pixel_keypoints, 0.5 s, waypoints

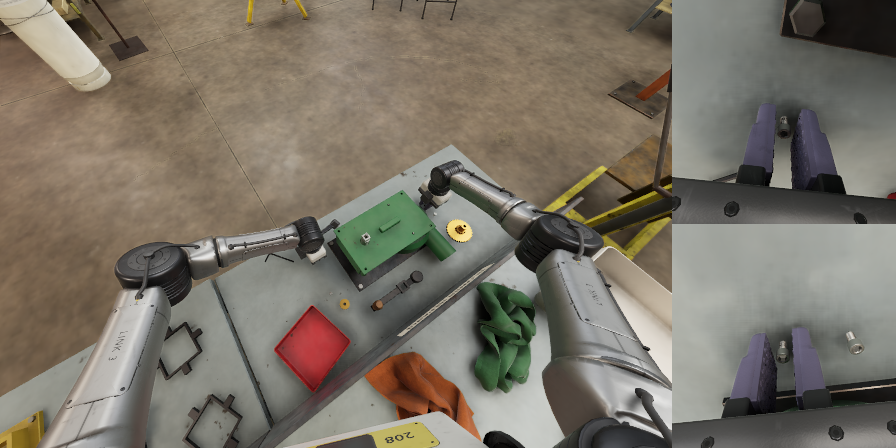R 344 -78 848, 0 43 90, 54 76 -36, 16. L -76 102 762, 0 43 90, 54 76 -36, 16. Base. Camera 754, 0 -43 -90

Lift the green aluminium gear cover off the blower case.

L468493289477528320470514323 B500500500
